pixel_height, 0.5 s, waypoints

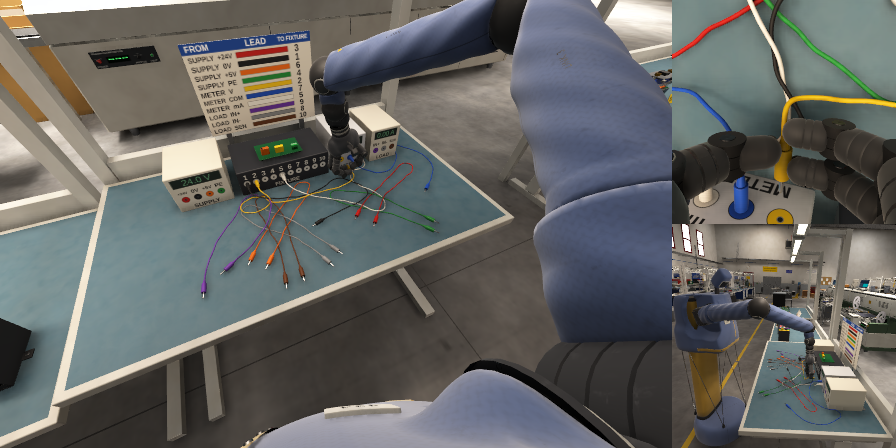R 52 591 798, 21 96 17, -88 26 -40, 2, tips 0 -14 159, 15 8 160, -15 13 161. Base. Head -15 48. Camera 642, 0 75 67, 100 0 0

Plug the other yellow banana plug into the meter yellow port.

R347167051503500501499t500518489i500487492m500484491 B500500500
